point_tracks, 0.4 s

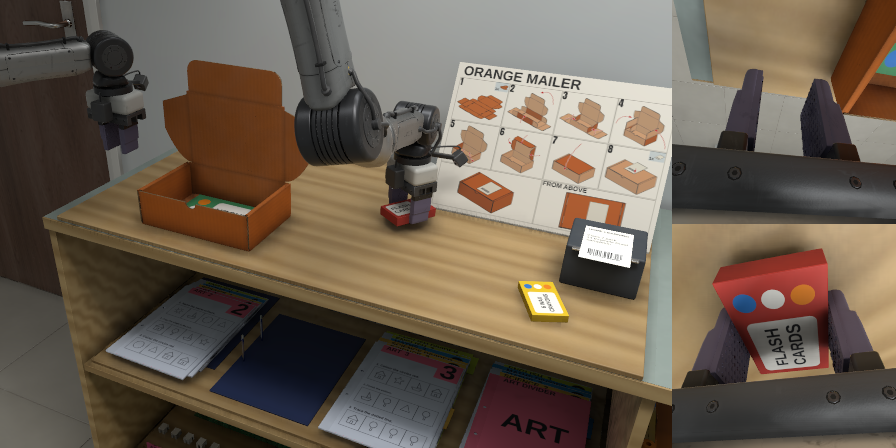R 139 -29 1268, -2 88 47, 50 42 -76, 58. L -416 -156 1270, -3 88 47, 91 21 -36, 32. Base. Camera 1404, 2 -88 -47
0: (412.1, 149.6, 1.211)
1: (395.9, 199.9, 1.297)
2: (419.3, 216.0, 1.238)
10: (111.5, 81.1, 1.214)
11: (130.6, 144.6, 1.261)
12: (109.2, 140.1, 1.279)
base: (0.000, 0.000, 0.000)

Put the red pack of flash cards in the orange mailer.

0: (413.0, 143.1, 1.205)
1: (397.1, 194.5, 1.290)
2: (419.8, 209.7, 1.233)
10: (111.7, 81.2, 1.214)
11: (130.8, 144.7, 1.260)
12: (109.4, 140.1, 1.279)
